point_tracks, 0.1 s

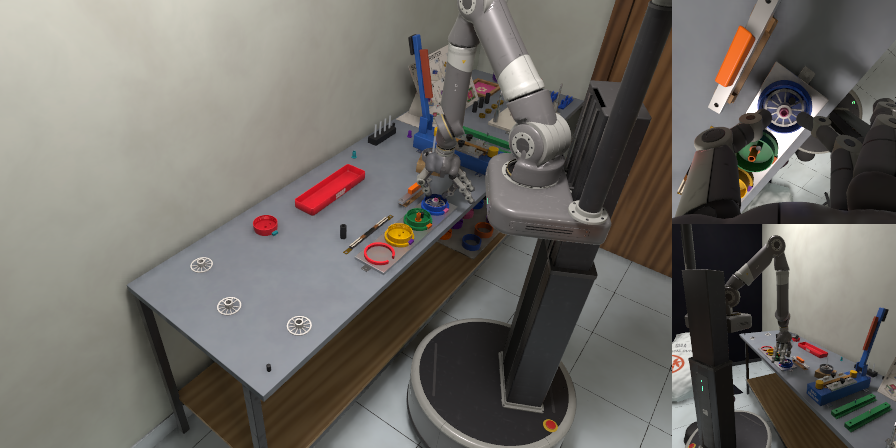R 351 -111 1853, -1 70 72, 99 12 -10, 33, tips 0 -29 176, 30 117 164, 0 28 178, -30 116 165. Base. Camera 1949, 0 -78 -62
0: (441.2, 164.1, 1.766)
1: (428.4, 190.1, 1.855)
2: (443.8, 191.8, 1.850)
3: (0.000, -0.029, 0.176)
4: (0.030, 0.117, 0.164)
5: (0.000, 0.028, 0.178)
6: (-0.030, 0.116, 0.165)
base: (0.000, 0.000, 0.000)

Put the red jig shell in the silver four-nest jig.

0: (442.1, 157.9, 1.751)
1: (429.3, 184.4, 1.840)
2: (444.6, 186.1, 1.835)
4: (0.030, 0.124, 0.158)
5: (0.000, 0.027, 0.178)
6: (-0.030, 0.124, 0.158)
